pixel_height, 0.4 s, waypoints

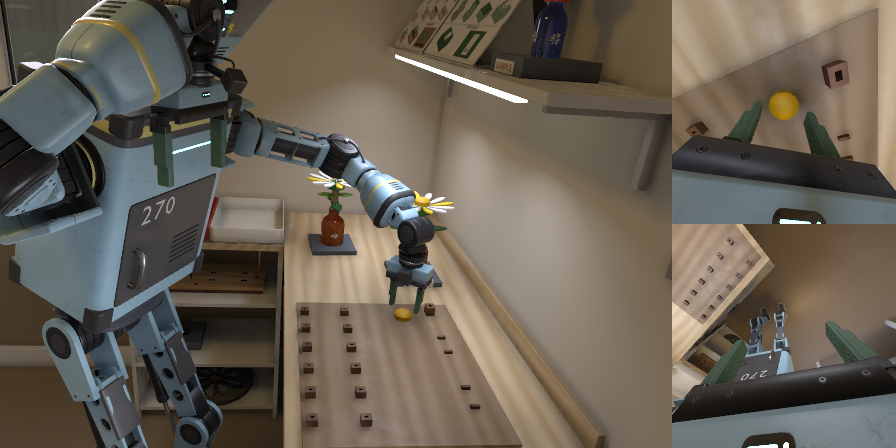R -191 213 731, 0 100 0, -38 0 -92, 110. L 233 683 1203, -1 100 1, 87 2 -48, 59. Base. Camera 733, 3 36 93, 100 -7 0

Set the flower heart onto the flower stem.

R193166520 L403311023 B500500500
